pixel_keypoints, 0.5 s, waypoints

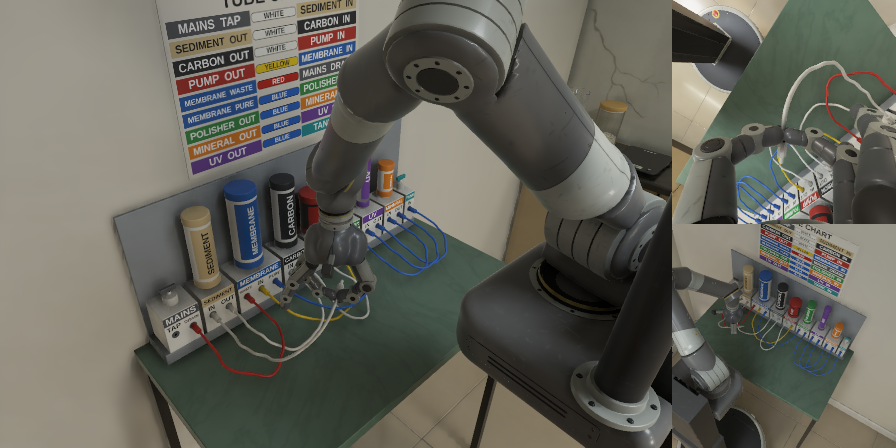R 0 143 942, 0 84 55, -98 -11 17, 0, tips 0 -12 159, 30 95 176, 0 9 160, -30 94 177. Base. Camera 1715, 0 -84 -55

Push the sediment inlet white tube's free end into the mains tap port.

R418535458429610467419615456t500517488i500500500m500475483r500500500 B500500499
